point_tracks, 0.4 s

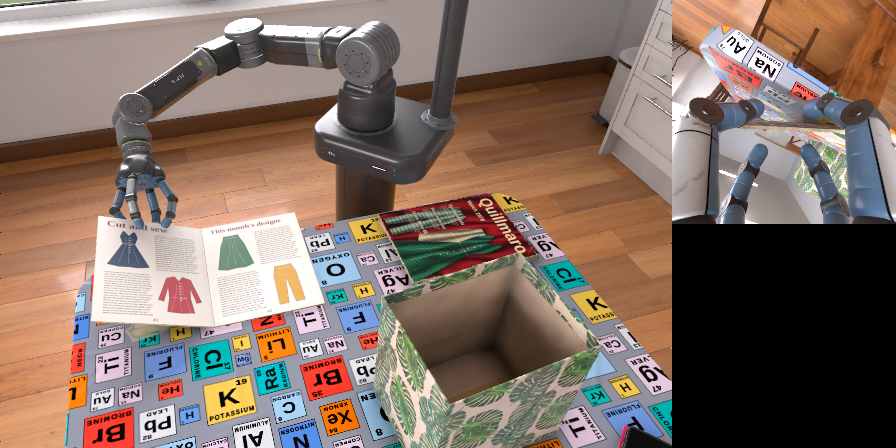R -392 3 1125, 20 96 -21, 98 -22 -3, 58, tips 0 -37 147, 36 0 146, 0 37 146, -37 0 146. Camera 817, 0 -74 -67
0: (138.6, 170.3, 1.151)
1: (127.8, 228.5, 1.127)
2: (164.2, 220.3, 1.124)
3: (0.000, -0.037, 0.147)
4: (0.036, 0.000, 0.146)
5: (0.000, 0.037, 0.146)
6: (-0.037, 0.000, 0.146)

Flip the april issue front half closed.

0: (154.7, 143.9, 1.133)
1: (142.6, 199.2, 1.087)
2: (181.7, 197.3, 1.125)
3: (0.000, -0.037, 0.146)
4: (0.037, 0.000, 0.146)
5: (0.000, 0.037, 0.147)
